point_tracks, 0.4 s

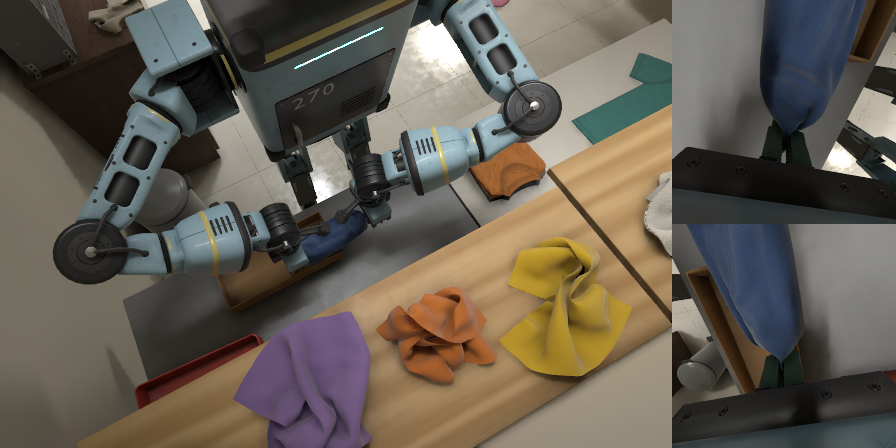R -98 84 985, 6 38 92, 48 80 -36, 4. L 82 -19 1020, 6 37 93, -47 -81 35, 7. Base. Camera 1045, -6 -37 -93
0: (285.1, 241.1, 0.874)
1: (291.6, 254.1, 0.989)
2: (296.0, 262.3, 0.980)
10: (369.2, 194.4, 0.909)
11: (365.5, 211.0, 1.025)
12: (370.9, 219.7, 1.016)
base: (0.000, 0.000, 0.000)

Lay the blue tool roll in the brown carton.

0: (270.5, 242.1, 0.875)
1: (278.9, 255.2, 0.990)
2: (282.8, 262.8, 0.982)
10: (356.2, 196.7, 0.908)
11: (354.1, 213.5, 1.024)
12: (358.9, 221.4, 1.015)
